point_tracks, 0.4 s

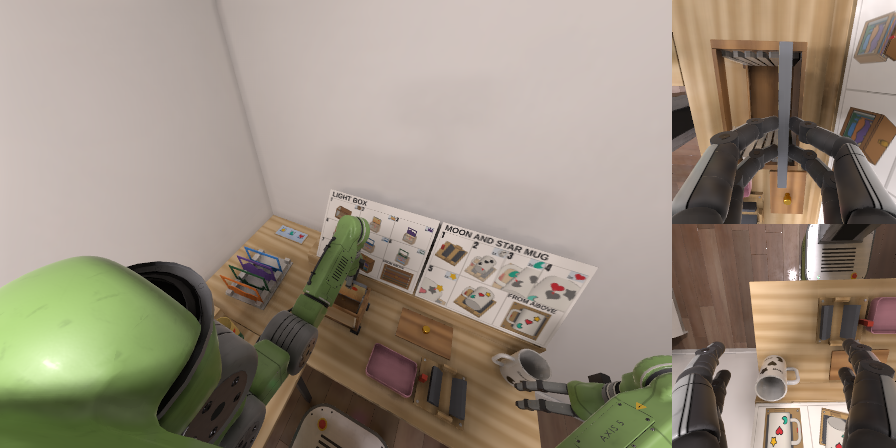R 491 415 489, 0 70 71, -90 -31 31, 126, tips 18 -74 147, 18 74 147, -18 74 147, -18 -74 147. L 43 196 796, -1 71 70, 43 -63 64, 6, tips 18 11 146, 18 -12 146, -18 -12 146, -18 11 146. Base. Head 26 45. Camera 1684, 0 -70 -71
0: (606.8, 405.9, 0.404)
1: (601.8, 432.7, 0.467)
2: (520.9, 394.7, 0.512)
3: (0.018, -0.074, 0.147)
4: (0.018, 0.074, 0.147)
5: (-0.018, 0.074, 0.147)
6: (-0.018, -0.074, 0.147)
10: (349.0, 258.0, 0.711)
11: (348.5, 275.3, 0.804)
12: (345.6, 281.2, 0.787)
13: (0.018, 0.011, 0.146)
14: (0.018, -0.012, 0.146)
15: (-0.018, -0.012, 0.146)
16: (-0.018, 0.011, 0.146)
base: (0.000, 0.000, 0.000)
head: (0.449, 0.788)

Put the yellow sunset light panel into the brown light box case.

0: (606.9, 406.1, 0.404)
1: (601.8, 432.8, 0.467)
2: (520.9, 394.8, 0.512)
10: (348.6, 263.3, 0.731)
11: (347.9, 280.2, 0.822)
12: (345.7, 284.6, 0.809)
13: (0.018, -0.002, 0.140)
14: (0.018, 0.007, 0.137)
15: (-0.018, 0.007, 0.137)
16: (-0.018, -0.008, 0.137)
